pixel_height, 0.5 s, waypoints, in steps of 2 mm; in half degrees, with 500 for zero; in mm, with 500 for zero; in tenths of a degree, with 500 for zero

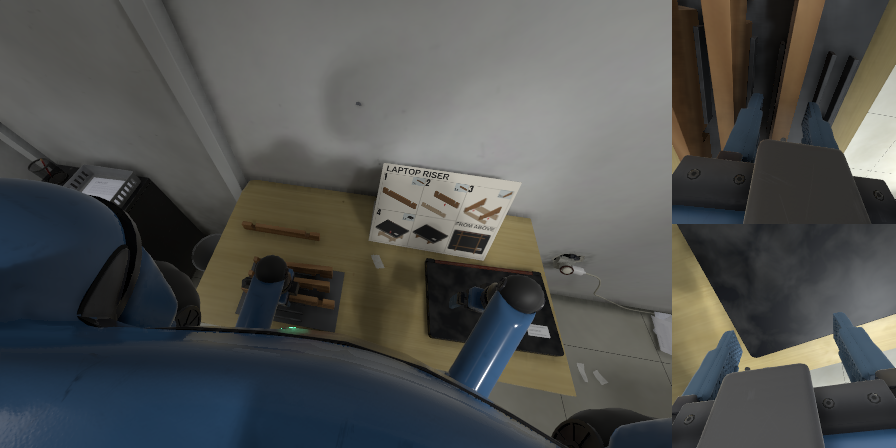R 381 722 154, 6 99 9, 96 -4 -29, 94. L -153 795 209, 0 100 0, -17 0 -99, 42. Base. Camera 1603, 0 86 51, 100 0 0

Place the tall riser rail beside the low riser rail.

R471307441 L287294404500500500458 B500500500
